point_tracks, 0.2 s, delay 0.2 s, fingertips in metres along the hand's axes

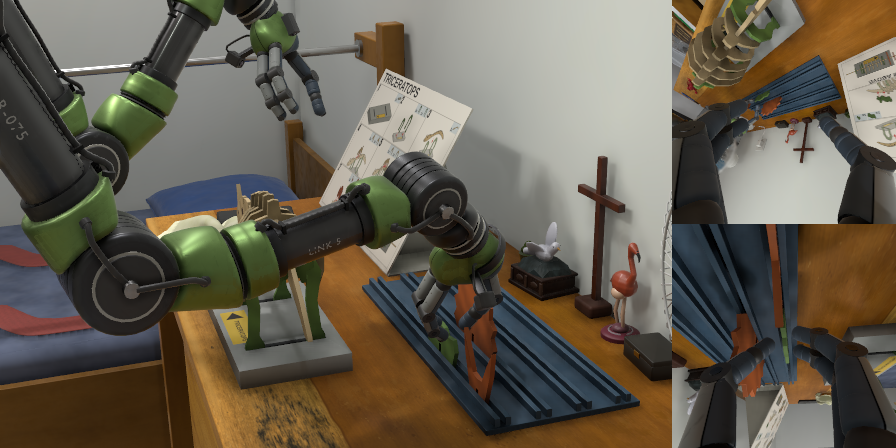R 148 125 1232, -7 75 66, -96 13 -25, 19, tips 0 -19 146, 12 17 146, -12 18 146. L -50 -174 1445, 38 92 -9, 47 -11 88, 80, tips 0 49 145, 12 -48 147, -12 -48 147. Base. Camera 593, -4 -95 -32
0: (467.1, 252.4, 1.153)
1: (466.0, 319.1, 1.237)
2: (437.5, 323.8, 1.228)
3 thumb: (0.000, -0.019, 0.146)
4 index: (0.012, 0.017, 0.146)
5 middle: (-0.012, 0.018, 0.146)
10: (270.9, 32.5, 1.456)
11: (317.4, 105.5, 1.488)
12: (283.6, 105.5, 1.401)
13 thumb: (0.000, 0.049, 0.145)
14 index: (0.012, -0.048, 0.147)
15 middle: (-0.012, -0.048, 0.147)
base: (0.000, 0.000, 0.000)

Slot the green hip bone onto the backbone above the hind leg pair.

0: (466.8, 274.4, 1.162)
1: (459.0, 339.8, 1.244)
2: (444.5, 342.4, 1.239)
3 thumb: (0.000, -0.002, 0.139)
4 index: (0.012, 0.005, 0.142)
5 middle: (-0.012, 0.005, 0.142)
10: (271.0, 32.5, 1.456)
11: (317.5, 105.5, 1.489)
12: (283.6, 105.5, 1.401)
